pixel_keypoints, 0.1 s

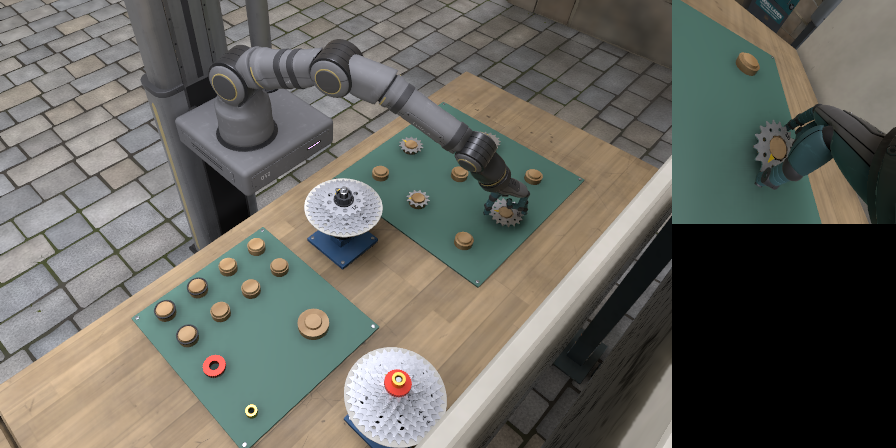R 379 -29 1165, 1 65 76, 100 0 -1, 48, tips 13 -1 105, 13 83 106, 5 37 58. Base. Camera 892, 1 -64 -77

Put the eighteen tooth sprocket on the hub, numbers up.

R683413490657472491681472491t500505501i500495501m500500500 B500500500
